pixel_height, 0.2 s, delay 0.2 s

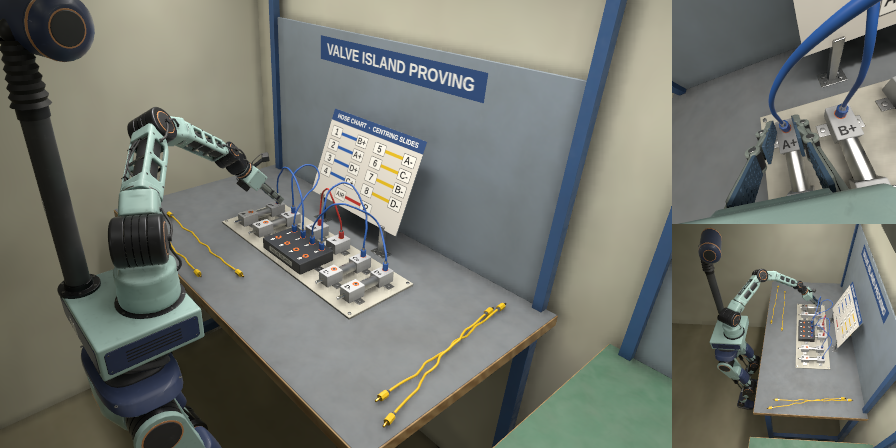R -204 821 1693, 47 74 48, 64 8 -76, 30. Base. Camera 899, 1 48 88, 100 -2 0

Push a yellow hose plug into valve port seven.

R271192093491496497500 B500500500
